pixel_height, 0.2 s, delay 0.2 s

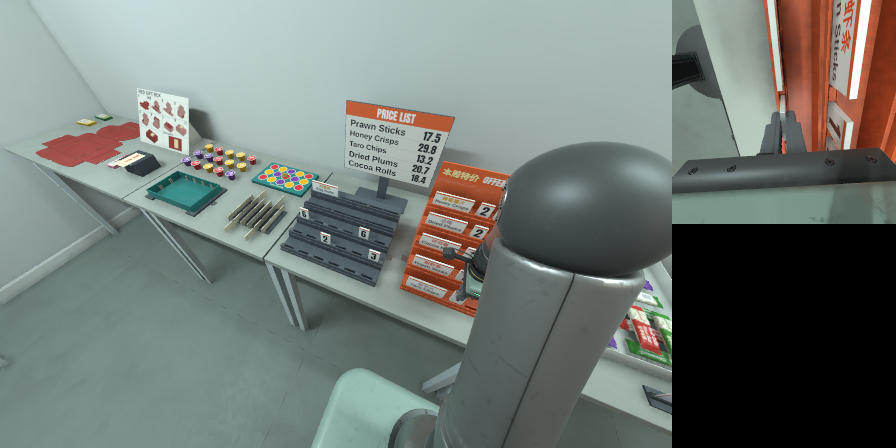R 361 610 291, 0 100 0, 42 0 91, 5. Base. Camera 684, 0 73 68, 100 0 0

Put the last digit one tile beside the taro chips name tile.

R459295062500500500495 B500500500
